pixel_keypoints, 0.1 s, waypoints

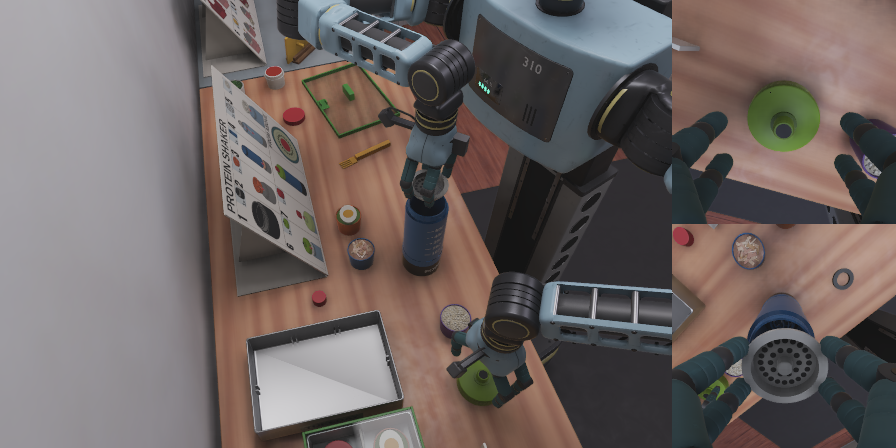R 156 -71 830, 7 59 81, 50 -72 48, 51, tips 19 -33 131, 19 34 131, -19 35 131, -19 -35 131. L 245 237 806, 7 60 80, -52 -66 54, 83, tips 19 50 131, 19 -50 131, -19 -50 131, -19 50 131. Base. Camera 877, -8 -60 -80

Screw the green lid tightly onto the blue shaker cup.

R597363505584458507598425499t500504500i500493499m500494499r500507499 L661669500628679498668752501t500500500i500500500m500500500r500500500 B500500500
